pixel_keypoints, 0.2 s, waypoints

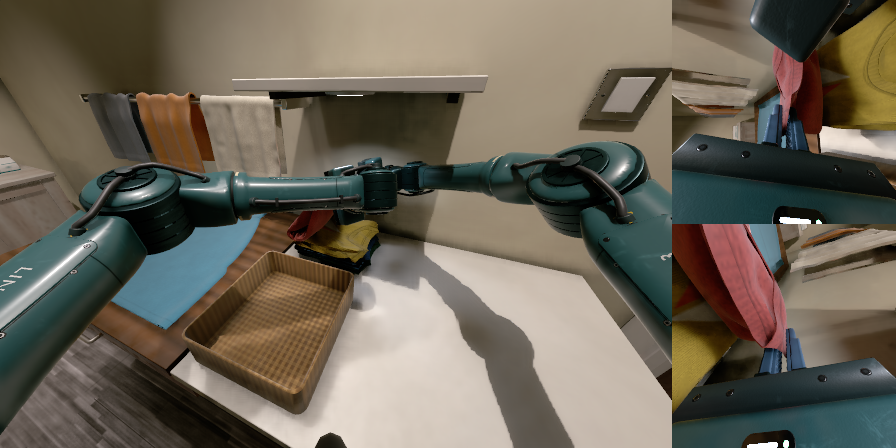R 22 -119 653, -79 -4 61, -22 -91 -36, 8. L -23 -62 539, -42 -6 91, 23 96 16, 7. Base. Head -1 31. Camera 426, 0 -85 -52

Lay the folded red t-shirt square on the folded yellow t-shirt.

R549439505511450503510442508 L517459504496476504493464509 B500500500
